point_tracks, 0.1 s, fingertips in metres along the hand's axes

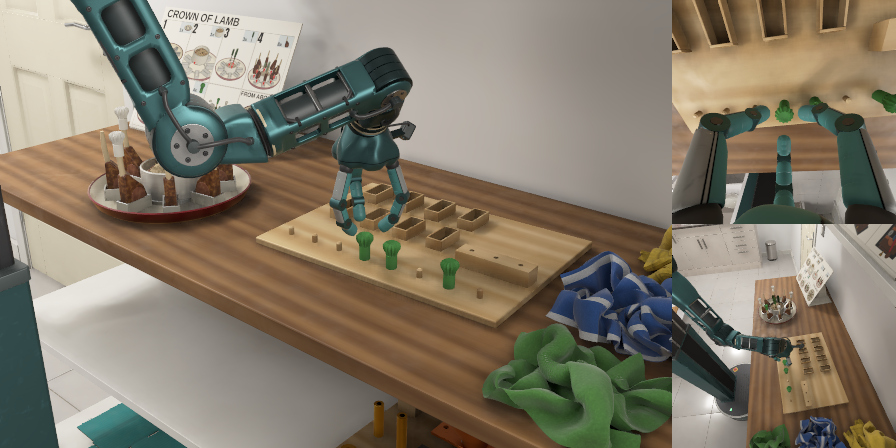R 44 -6 1210, 1 91 41, 25 39 -89, 40, tips 0 -28 152, 24 14 153, -25 14 153. Base. Camera 1415, -1 -92 -40
0: (364.6, 142.7, 1.161)
1: (358.5, 211.3, 1.236)
2: (369.8, 226.8, 1.183)
3 thumb: (0.000, -0.028, 0.152)
4 index: (0.024, 0.014, 0.153)
5 middle: (-0.025, 0.014, 0.153)
base: (0.000, 0.000, 0.000)

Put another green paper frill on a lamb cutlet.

0: (364.6, 150.0, 1.166)
1: (359.5, 219.3, 1.236)
2: (368.8, 232.1, 1.192)
3 thumb: (0.000, -0.023, 0.152)
4 index: (0.019, 0.011, 0.153)
5 middle: (-0.020, 0.011, 0.153)
